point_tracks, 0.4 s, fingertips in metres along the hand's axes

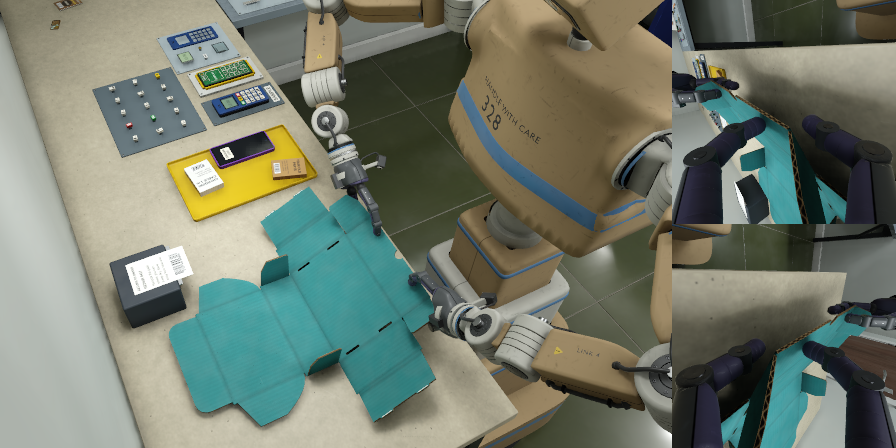R 73 11 1240, 36 93 3, 30 -8 -95, 33, tips 0 -25 146, 0 25 147. L 153 134 1145, -38 -17 91, 27 92 28, 33, tips 0 25 146, 0 -24 147. Base. Camera 1053, 2 -63 -78
0: (349.6, 173.7, 1.236)
1: (366.0, 229.4, 1.265)
2: (375.1, 227.6, 1.215)
3 thumb: (0.000, -0.025, 0.146)
4 index: (0.000, 0.025, 0.147)
10: (451.1, 312.9, 1.035)
11: (419.3, 305.8, 1.152)
12: (412.8, 281.2, 1.137)
13 thumb: (0.000, 0.025, 0.146)
14 index: (0.000, -0.024, 0.147)
base: (0.000, 0.000, 0.000)

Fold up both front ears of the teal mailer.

0: (363.4, 195.2, 1.208)
1: (372.7, 247.1, 1.266)
2: (384.3, 252.5, 1.218)
10: (430.9, 288.5, 1.072)
11: (408.6, 299.2, 1.188)
12: (399.1, 274.5, 1.186)
13 thumb: (0.000, 0.024, 0.146)
14 index: (0.000, -0.025, 0.146)
